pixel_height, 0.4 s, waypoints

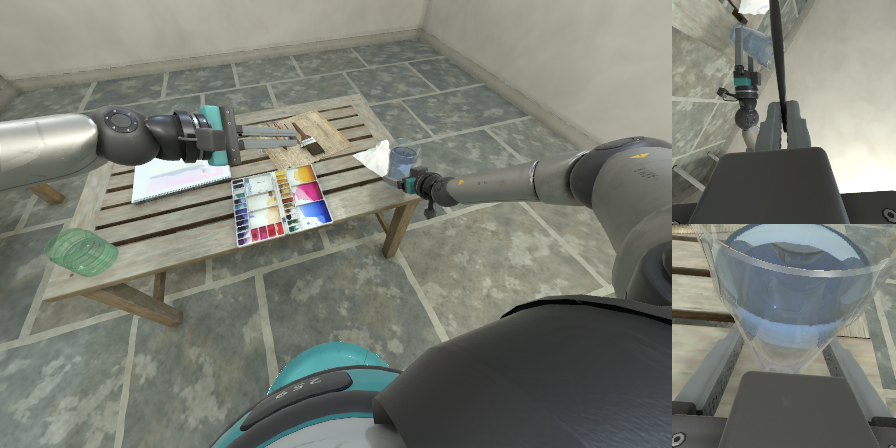R 194 525 545, -26 55 79, 95 0 31, 70. L -86 265 374, 76 38 53, -3 -79 62, 5. Camera 568, 0 82 57, 100 0 0

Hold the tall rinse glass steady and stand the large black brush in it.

R397175043500500500486 L319112334481483475495
